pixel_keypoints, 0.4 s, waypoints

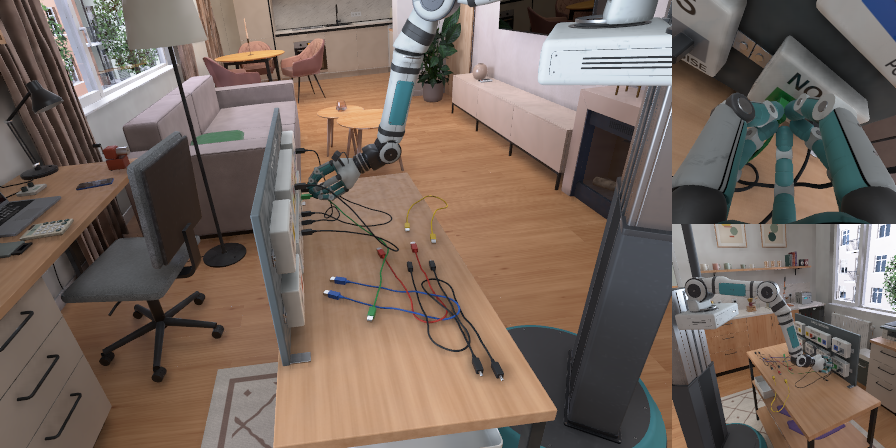R -67 -104 1244, -87 46 17, 7 -23 97, 13, tips 0 -14 145, 14 -5 145, 8 11 145, -8 12 145, -13 -4 145. Base. Camera 1410, -9 -87 -48

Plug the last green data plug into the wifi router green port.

R529397486493428481495425491t500493501i505499502m504505502r497504501l494498501 B500500500
